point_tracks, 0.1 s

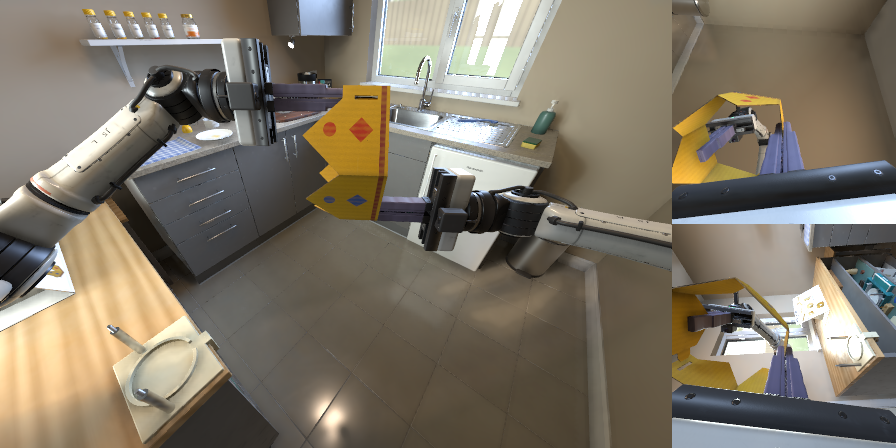R 33 -27 371, -100 -4 5, -1 88 47, 1. L 19 -180 322, 100 4 -6, 1 -88 -47, 1. Base. Camera 586, 0 -77 -64
0: (428.9, 209.4, 0.365)
1: (355.4, 200.7, 0.366)
2: (354.7, 212.1, 0.376)
10: (266.5, 96.8, 0.329)
11: (348.6, 89.3, 0.317)
12: (348.1, 105.6, 0.327)
base: (0.000, 0.000, 0.000)

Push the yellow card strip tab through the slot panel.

0: (429.3, 210.2, 0.364)
1: (355.8, 200.4, 0.366)
2: (354.9, 211.5, 0.376)
10: (265.2, 97.4, 0.324)
11: (348.4, 89.5, 0.314)
12: (347.9, 105.6, 0.324)
